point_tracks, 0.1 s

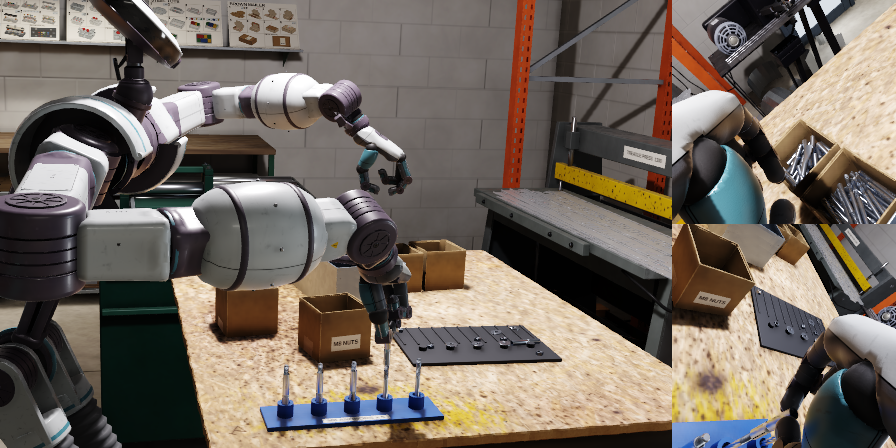R 90 185 1436, 15 96 24, 35 -28 89, 0, tips 24 45 132, 27 70 135, 9 55 80. L 116 -72 2185, -4 98 21, -100 -4 -1, 7, tips 24 -39 133, 27 -78 135, 9 -54 93. Base. Camera 615, 4 -98 -21
0: (380.5, 267.1, 1.406)
1: (388.9, 340.0, 1.427)
2: (392.6, 335.1, 1.444)
3: (0.024, 0.045, 0.132)
4: (0.027, 0.070, 0.135)
5: (0.009, 0.055, 0.080)
10: (385.0, 144.9, 2.159)
11: (376.8, 193.4, 2.184)
12: (387.9, 193.9, 2.185)
13: (0.024, -0.039, 0.133)
14: (0.027, -0.078, 0.135)
15: (0.009, -0.054, 0.093)
base: (0.000, 0.000, 0.000)

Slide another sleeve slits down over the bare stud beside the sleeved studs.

0: (380.3, 269.5, 1.407)
1: (388.8, 342.4, 1.427)
2: (392.5, 337.5, 1.445)
3: (0.025, 0.052, 0.129)
4: (0.029, 0.063, 0.132)
5: (0.009, 0.056, 0.079)
10: (384.9, 144.8, 2.159)
11: (376.7, 193.3, 2.184)
12: (387.8, 193.8, 2.185)
13: (0.024, -0.038, 0.133)
15: (0.008, -0.054, 0.092)
